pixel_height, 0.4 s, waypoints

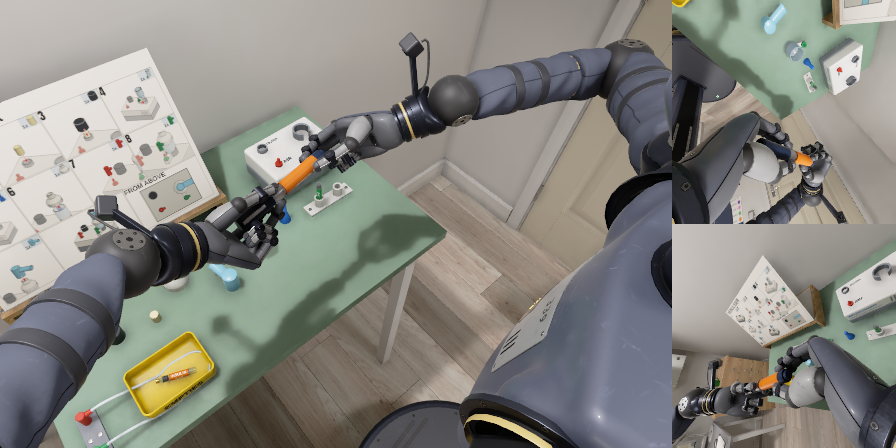R -27 475 474, -68 11 -73, -61 46 64, 11, tips 15 33 124, 24 60 126, 6 58 125, -10 43 56, -22 42 51. L -86 482 411, 68 -12 72, -10 -99 -7, 12, tips 15 -32 125, 23 -60 125, 6 -58 125, -10 -43 56, -22 -42 51. Base. Camera 786, 1 80 60, 100 -1 0

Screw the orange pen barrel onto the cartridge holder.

R313162311495500494489t503520493i498489496m500492496r500500500l501500500 L271197304504499504488t501480493i498510496m500509496r500500500l501501501 B500500500
